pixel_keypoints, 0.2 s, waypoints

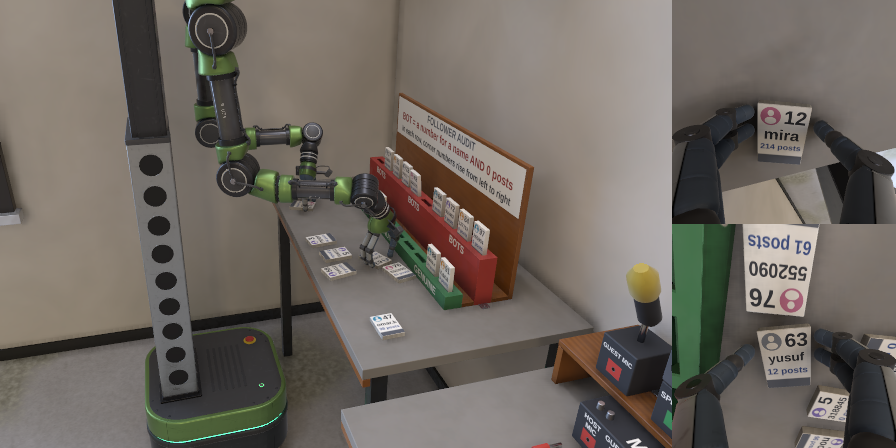R 129 96 1678, -1 90 43, -77 27 -59, 65, tips 0 -42 146, 12 41 147, -12 41 147. L -98 -77 2038, -1 90 43, -17 43 -89, 65, tips 0 42 145, 12 -41 147, -12 -41 147. Base. Camera 824, 1 -90 -43

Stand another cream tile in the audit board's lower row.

R545495502554543503531557500t500501500i500501500m500501500 L471422501469477499474461503t500499500m500499500 B500500500
